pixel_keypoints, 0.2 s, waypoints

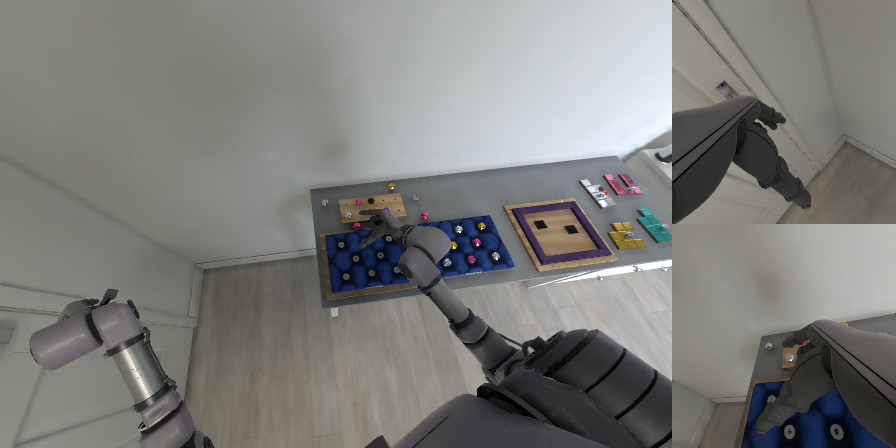R 87 15 729, -74 29 60, 11 -83 54, 71, tips 15 -12 123, 26 105 125, 5 43 74, -11 40 66, -27 38 60. L -581 228 602, -5 32 94, 97 25 -3, 96, tips 15 12 123, 26 -105 124, 5 -106 125, -16 -106 122, -40 -102 103. Base. Camera 834, 0 -45 -89

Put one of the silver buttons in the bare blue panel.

R559493525t500500500i500499500m500500500r500500500l500500500 L237633533t500500500
